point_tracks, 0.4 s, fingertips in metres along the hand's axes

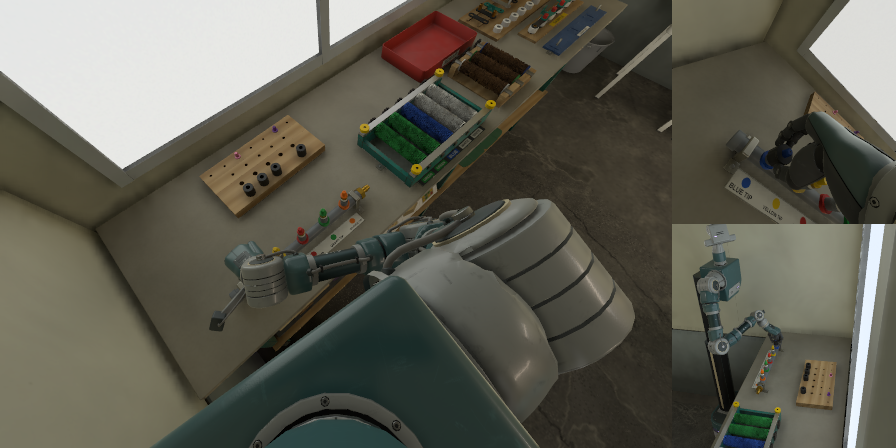R -210 122 653, 0 40 92, -76 -60 26, 24, tips 11 27 124, 25 65 125, 6 67 125, -10 43 56, -22 42 51. Base. Head -34 66. Camera 753, 0 -41 -91
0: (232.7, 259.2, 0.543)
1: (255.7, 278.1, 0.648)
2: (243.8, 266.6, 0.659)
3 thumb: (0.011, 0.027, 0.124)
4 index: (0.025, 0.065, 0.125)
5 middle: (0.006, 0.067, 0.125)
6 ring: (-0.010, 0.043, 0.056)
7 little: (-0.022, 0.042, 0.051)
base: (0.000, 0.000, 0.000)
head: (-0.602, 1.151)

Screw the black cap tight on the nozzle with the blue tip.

0: (233.2, 258.8, 0.544)
1: (257.4, 278.8, 0.647)
2: (243.5, 265.1, 0.661)
3 thumb: (0.012, 0.022, 0.124)
4 index: (0.025, 0.071, 0.126)
5 middle: (0.006, 0.073, 0.125)
6 ring: (-0.010, 0.043, 0.055)
7 little: (-0.021, 0.042, 0.051)
